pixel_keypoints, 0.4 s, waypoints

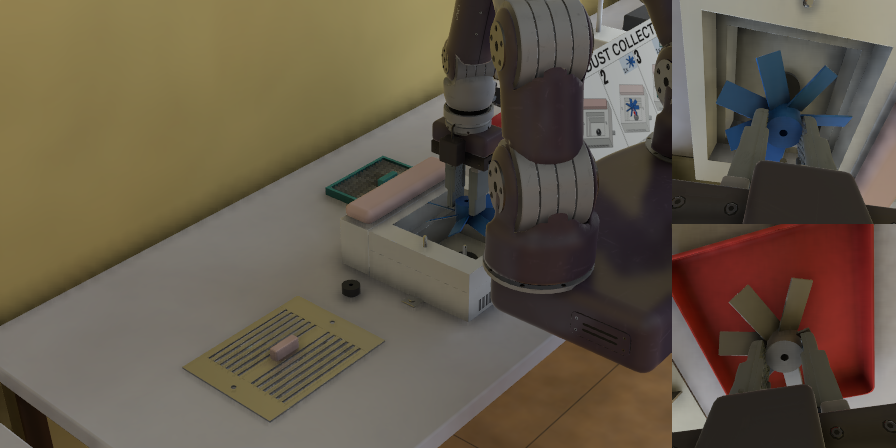R 368 -208 2012, 3 86 51, -73 -33 60, 31. L 190 -34 1631, 4 86 51, -72 -33 60, 29. Base. Camera 924, -4 -86 -51

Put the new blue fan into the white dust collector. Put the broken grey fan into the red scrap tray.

R705255508711352509691343506 L629389513622493507634500518 B500500500
